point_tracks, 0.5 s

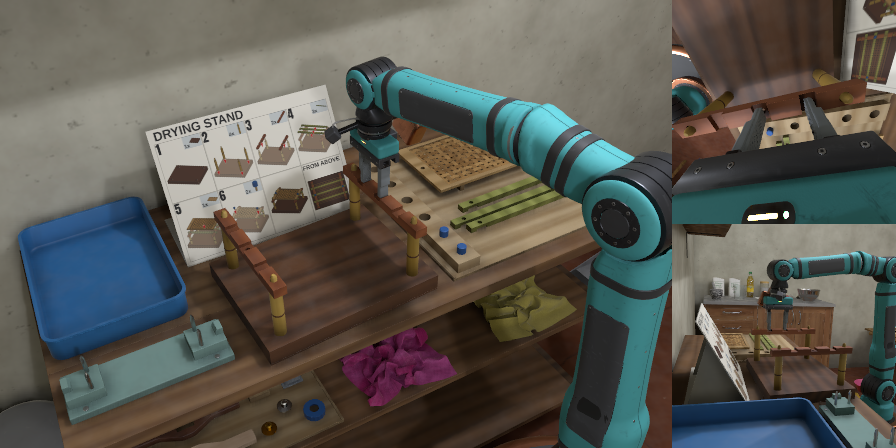R 78 -84 1392, 4 79 62, -50 -52 69, 55. Base. Camera 975, -4 -79 -62
0: (373.0, 131.3, 1.318)
1: (383.2, 191.0, 1.366)
2: (363.6, 173.6, 1.418)
base: (0.000, 0.000, 0.000)

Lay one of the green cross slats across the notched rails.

0: (387.8, 118.7, 1.322)
1: (397.6, 178.7, 1.370)
2: (377.5, 161.7, 1.422)
